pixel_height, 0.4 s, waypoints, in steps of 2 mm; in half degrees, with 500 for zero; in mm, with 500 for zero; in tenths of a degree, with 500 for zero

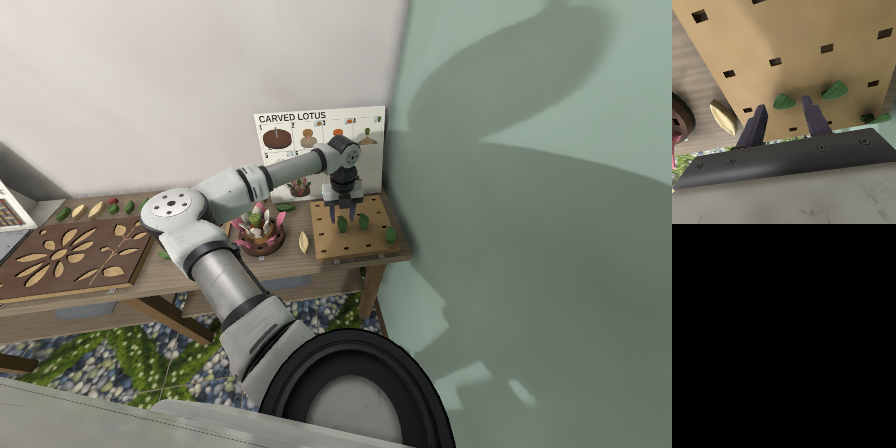R 20 519 473, 1 100 -6, 99 0 15, 48. Base. Camera 1389, 0 76 65, 100 0 0

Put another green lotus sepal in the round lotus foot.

R341219428501500500483 B500500500
